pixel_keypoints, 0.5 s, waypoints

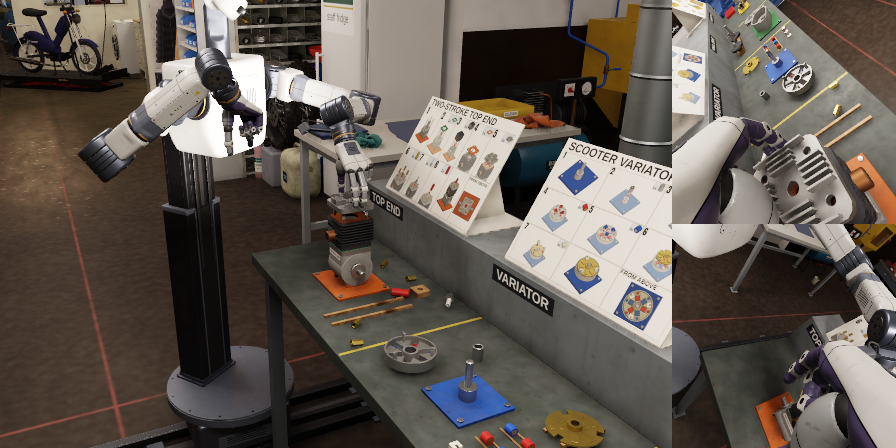R -230 -188 1572, 1 93 36, 43 -33 84, 47, tips 15 5 125, 15 89 126, 6 44 74, -10 40 66, -21 39 60. L 35 -70 1668, 1 92 38, -42 -34 84, 82, tips 15 1 125, 24 -97 125, 7 -97 125, -10 -42 56, -22 -42 51. Base. Camera 787, -1 -93 -36

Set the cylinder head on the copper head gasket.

R401308500397386502411377498t500500500m500499500r500500500l500500500 L512400504505460500520476508t501466498i499518501m500517499r500501500l500500500 B500500500
